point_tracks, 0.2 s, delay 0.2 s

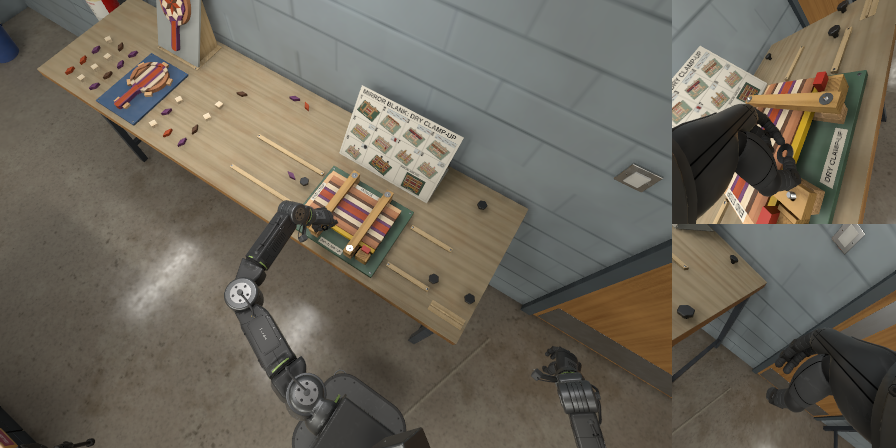R 592 384 1056, 0 40 92, 57 -75 33, 27, tips 12 20 104, 20 59 105, 5 59 105, -8 34 56, -18 33 50. L -38 16 1337, 1 40 92, -95 30 -12, 9, tips 15 -24 91, 15 -54 91, 5 -36 57, -8 -35 51, -18 -33 46. Base. Camera 1355, 0 -39 -92
0: (571.9, 357.5, 0.946)
1: (544.0, 368.1, 1.048)
2: (550.4, 353.5, 1.064)
3: (0.012, 0.020, 0.104)
4: (0.020, 0.059, 0.105)
5: (0.005, 0.059, 0.105)
6: (-0.008, 0.034, 0.056)
7: (-0.018, 0.033, 0.050)
10: (322.9, 213.0, 1.227)
11: (320.4, 228.7, 1.335)
12: (328.1, 226.2, 1.339)
13: (0.015, -0.024, 0.091)
14: (0.015, -0.054, 0.091)
15: (0.005, -0.036, 0.057)
16: (-0.008, -0.035, 0.051)
17: (-0.018, -0.033, 0.046)
base: (0.000, 0.000, 0.000)

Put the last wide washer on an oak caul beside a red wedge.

0: (571.9, 357.4, 0.946)
1: (543.9, 368.0, 1.048)
2: (550.3, 353.4, 1.063)
3: (0.013, 0.020, 0.104)
10: (312.0, 205.8, 1.237)
11: (310.8, 221.9, 1.345)
12: (317.3, 219.0, 1.349)
13: (0.014, -0.026, 0.090)
14: (0.014, -0.053, 0.091)
